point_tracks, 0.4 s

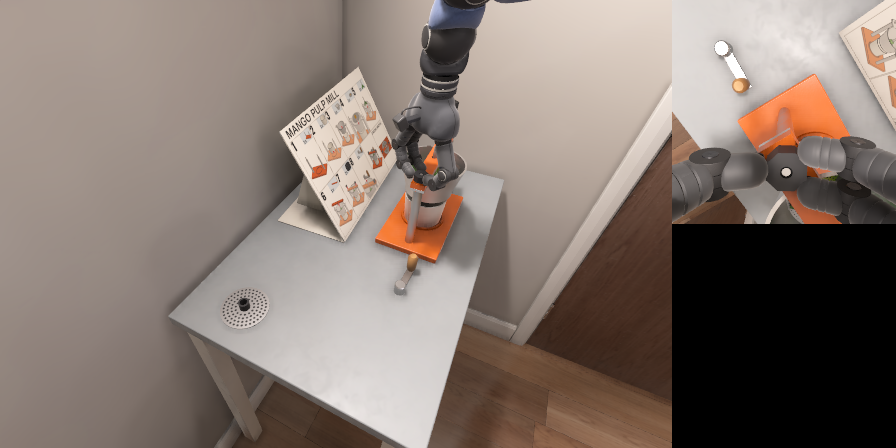R 172 -93 716, 0 73 68, -45 -60 66, 19, tips 0 -22 158, 15 18 160, -15 20 160. Base. Camera 618, -1 -74 -68
0: (430.5, 122.5, 0.635)
1: (425.8, 182.5, 0.703)
2: (414.0, 172.5, 0.729)
3: (0.000, -0.022, 0.158)
4: (0.015, 0.018, 0.160)
5: (-0.015, 0.020, 0.160)
base: (0.000, 0.000, 0.000)

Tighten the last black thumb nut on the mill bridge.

0: (430.2, 121.4, 0.633)
1: (429.9, 182.1, 0.701)
2: (410.1, 170.9, 0.730)
3: (0.000, -0.029, 0.158)
4: (0.015, 0.026, 0.160)
5: (-0.015, 0.027, 0.160)
